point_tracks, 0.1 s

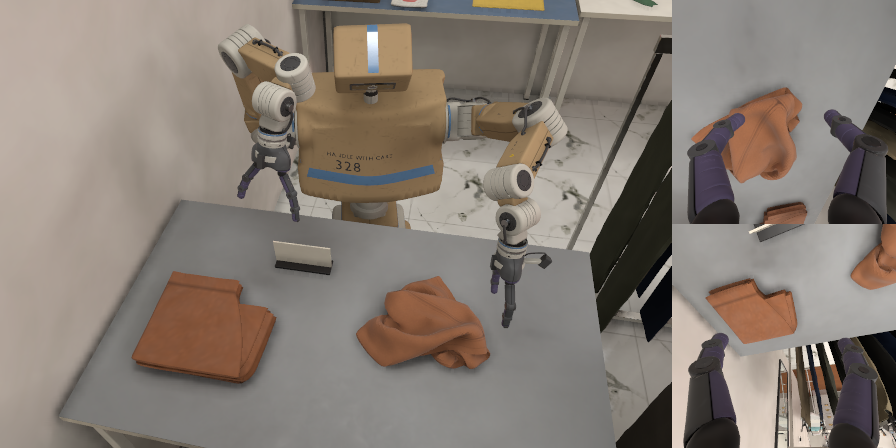R -150 -44 1160, -12 84 53, 86 35 -36, 126, tips 0 -74 146, 0 74 147. L 371 181 1186, 1 84 54, -3 54 -84, 94, tips 0 56 146, 0 -55 147. Base. Camera 1177, -4 -67 -74
0: (270.2, 153.8, 1.096)
1: (240.9, 192.1, 1.186)
2: (294.7, 214.5, 1.133)
3: (0.000, -0.074, 0.146)
4: (0.000, 0.074, 0.147)
10: (507.7, 260.6, 1.121)
11: (505.1, 320.7, 1.138)
12: (493.4, 286.7, 1.234)
13: (0.000, 0.056, 0.146)
14: (0.000, -0.055, 0.147)
base: (0.000, 0.000, 0.000)

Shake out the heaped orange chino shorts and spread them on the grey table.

0: (270.2, 153.9, 1.096)
1: (240.9, 192.2, 1.186)
2: (294.7, 214.7, 1.133)
10: (506.4, 260.5, 1.121)
11: (504.7, 318.8, 1.143)
12: (492.0, 288.4, 1.229)
13: (0.000, 0.048, 0.146)
14: (0.000, -0.051, 0.147)
